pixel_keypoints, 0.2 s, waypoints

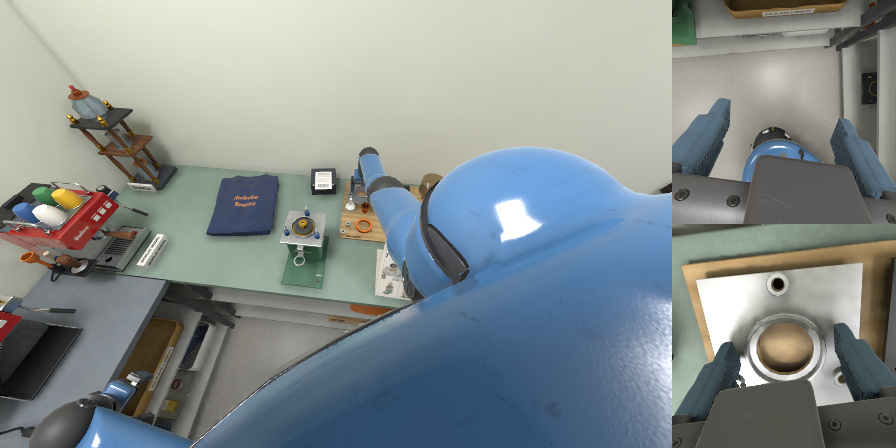R 127 -165 1067, 1 42 91, 100 3 -2, 88. L -517 438 559, -32 44 84, 37 -76 54, 94. Base. Head -38 55. Camera 1619, 0 -57 -82

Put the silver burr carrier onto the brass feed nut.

R528424501517447500534448501 B500500500
